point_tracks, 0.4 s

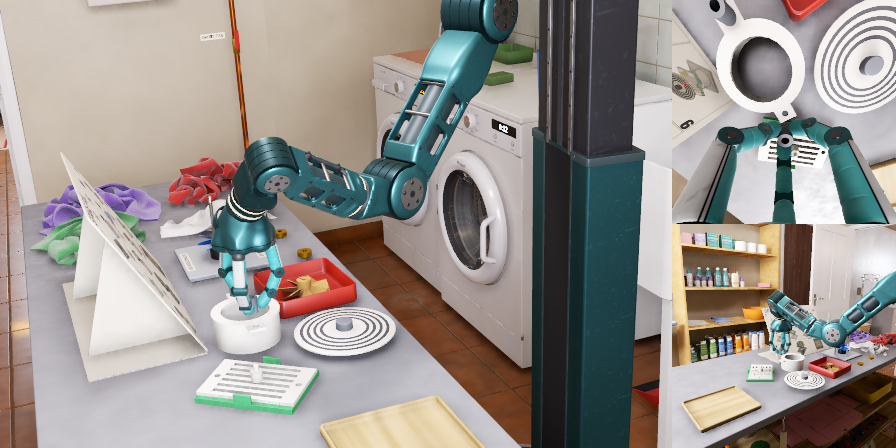R -133 121 1414, 7 93 35, 79 16 -60, 13, tips 0 -13 152, 14 8 152, -13 8 152. Base. Camera 1514, -7 -94 -35
0: (241.9, 228.7, 1.372)
1: (242.2, 298.1, 1.424)
2: (257.5, 302.7, 1.404)
3: (0.000, -0.013, 0.152)
4: (0.014, 0.008, 0.152)
5: (-0.013, 0.008, 0.152)
base: (0.000, 0.000, 0.000)

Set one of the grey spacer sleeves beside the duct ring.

0: (228.8, 202.5, 1.419)
1: (232.4, 271.3, 1.467)
2: (241.6, 273.8, 1.455)
3: (0.000, -0.007, 0.149)
4: (0.005, 0.003, 0.147)
5: (-0.006, 0.003, 0.149)
